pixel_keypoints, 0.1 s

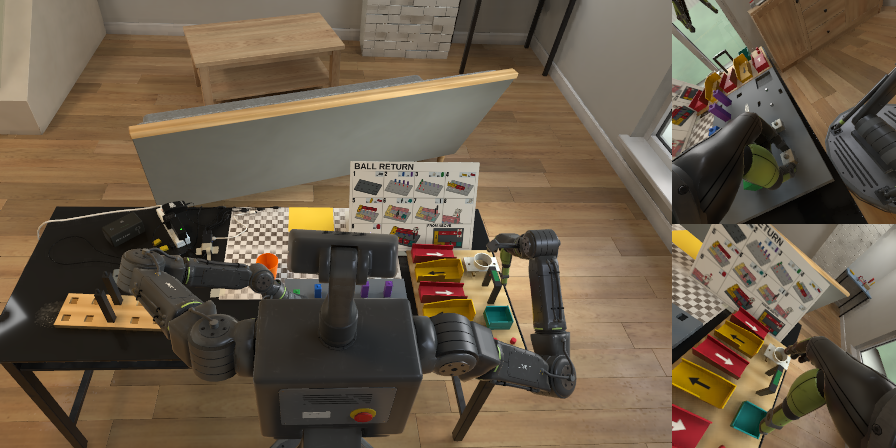R 444 111 1358, -5 71 70, -5 -70 71, 96, tips 15 -12 123, 21 106 124, 4 106 125, -13 107 122, -28 104 102. L -101 306 1394, -3 81 59, -100 1 -7, 7, tips 15 -30 124, 16 -60 125, 7 -45 62, -11 -43 56, -22 -42 51. Base. Camera 1247, 5 -70 -71

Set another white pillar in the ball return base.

R673513500666584500654536500t500500500i500500500m500500500r500500500l500500500 L463617501460661502466662501t500501500i500498500m500500500r500500500l501500500 B500500500
